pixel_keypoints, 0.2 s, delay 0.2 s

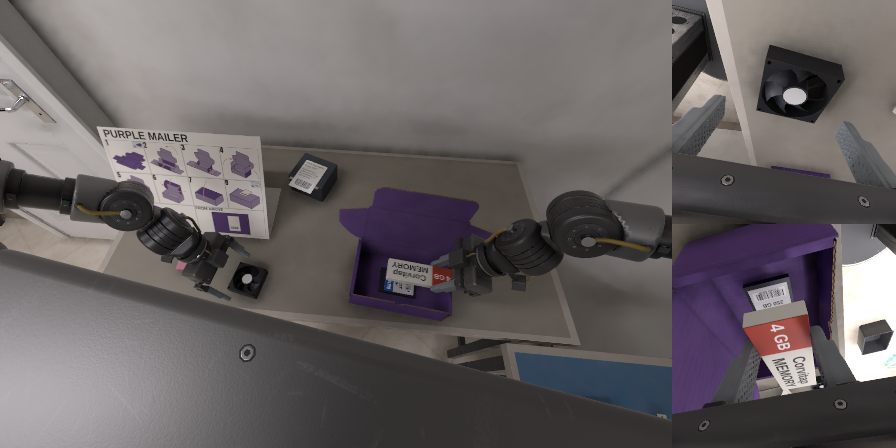R 231 119 637, -43 38 82, -19 84 -50, 49. L -256 129 708, 39 55 74, 25 -84 49, 108. Base. Camera 1551, 0 -50 -86

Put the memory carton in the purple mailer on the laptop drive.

R623550571584554557582589565 L363541500 B500500500
